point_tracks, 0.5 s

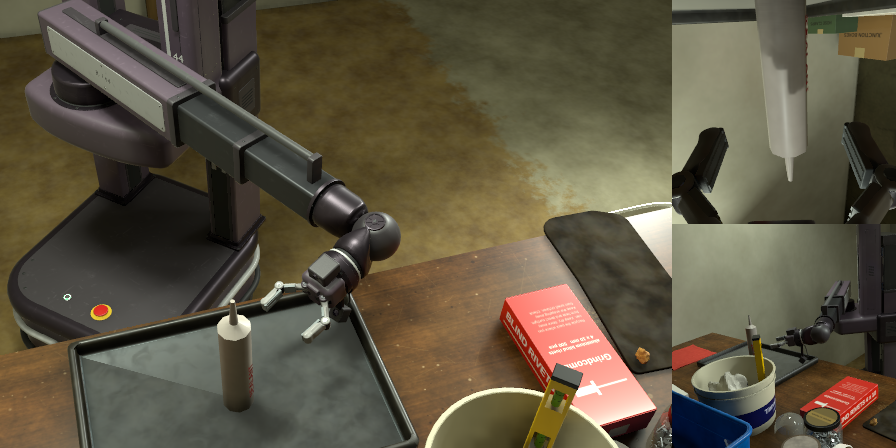R -73 138 1108, -68 61 -40, 73 50 -48, 70. Camera 963, 5 -72 -69
0: (340.8, 267.5, 1.156)
1: (260.0, 304.7, 1.129)
2: (305.1, 340.7, 1.087)

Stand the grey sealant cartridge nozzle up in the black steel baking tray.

0: (349.6, 261.5, 1.166)
1: (269.6, 298.1, 1.139)
2: (314.6, 333.6, 1.096)
